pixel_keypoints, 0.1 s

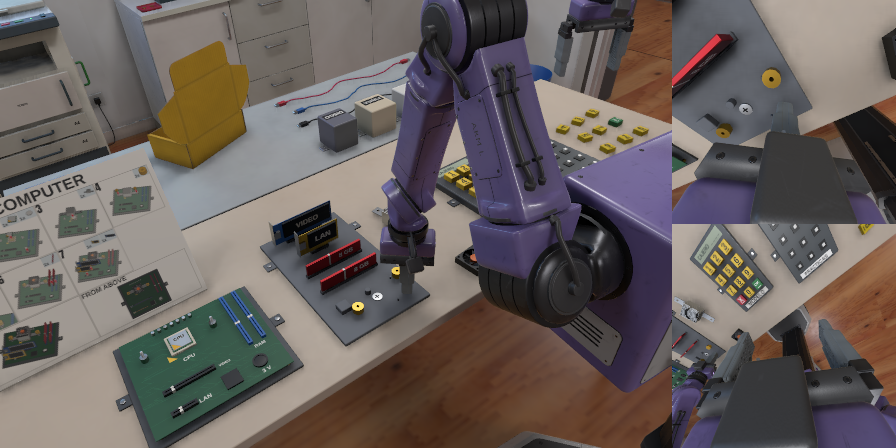R 484 -306 965, 8 78 62, 99 -12 2, 94. L 136 115 954, 8 78 62, 98 4 -18, 0. Base. Camera 718, -8 -78 -62

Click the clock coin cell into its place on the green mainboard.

R764164500 L565511492571583494560584492
